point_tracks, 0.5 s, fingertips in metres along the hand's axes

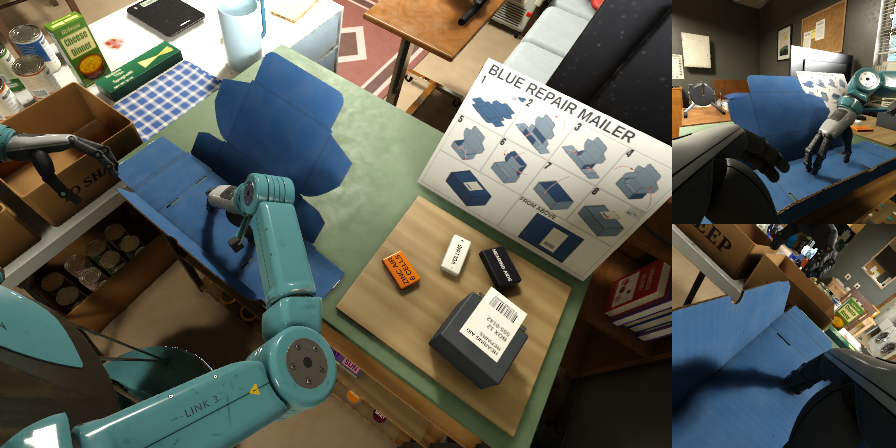R -221 -3 795, -10 48 87, -79 -57 22, 96, tips 16 -9 123, 21 106 124, 4 108 125. L -462 -76 711, 54 74 41, -74 64 -19, 66, tips 15 -7 124, 22 -88 125, 4 -88 125. Base. Camera 720, 9 -50 -86
0: (221.9, 190.2, 0.690)
1: (251.1, 237.6, 0.782)
2: (211.5, 206.3, 0.808)
3 thumb: (0.016, -0.009, 0.123)
4 index: (0.021, 0.106, 0.124)
5 middle: (0.004, 0.108, 0.125)
10: (37.5, 130.1, 0.662)
11: (72.1, 197.4, 0.703)
12: (111.2, 169.1, 0.719)
13 thumb: (0.015, -0.007, 0.124)
14 index: (0.022, -0.088, 0.125)
15 middle: (0.004, -0.088, 0.125)
base: (0.000, 0.000, 0.000)

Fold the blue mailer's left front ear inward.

0: (222.7, 194.4, 0.701)
1: (252.2, 241.0, 0.791)
2: (212.8, 210.9, 0.818)
3 thumb: (0.011, -0.007, 0.123)
4 index: (0.021, 0.105, 0.124)
5 middle: (0.005, 0.108, 0.126)
10: (30.5, 144.4, 0.723)
11: (59.9, 204.5, 0.729)
12: (98.9, 177.4, 0.768)
14 index: (0.021, -0.087, 0.126)
